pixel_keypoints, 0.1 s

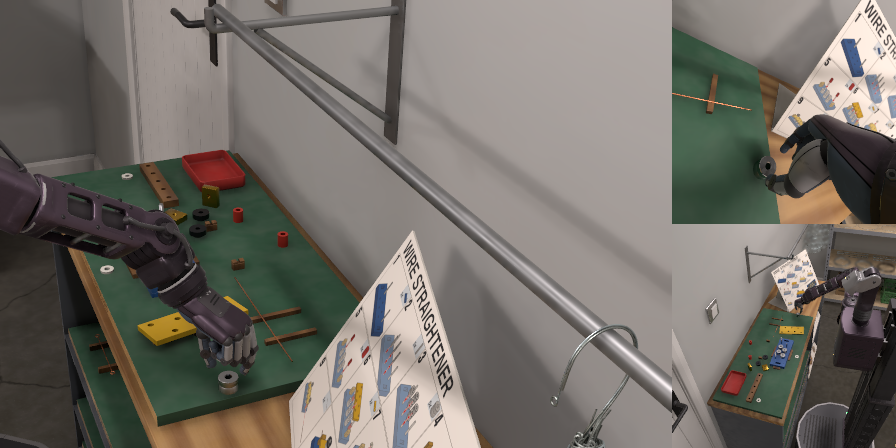R -143 184 1290, -3 88 47, 96 15 -22, 19, tips 12 17 104, 13 62 105, 6 36 62, -9 33 56, -18 33 50. Base. Camera 841, 3 -88 -47

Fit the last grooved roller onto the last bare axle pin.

R392603508378712508409721507t500500500i500499500m500501500r500500500l500500500 B500500500
